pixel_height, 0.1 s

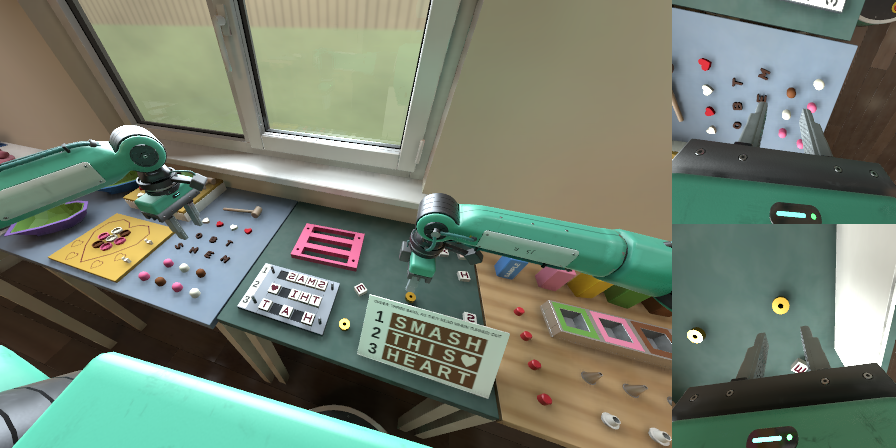R 190 489 315, 0 100 0, -29 0 -96, 40. L -368 394 403, 0 100 1, -30 1 -95, 40. Base. Camera 585, 0 69 73, 100 0 0

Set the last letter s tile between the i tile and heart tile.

R437284094500500500500 L189227191 B500500500
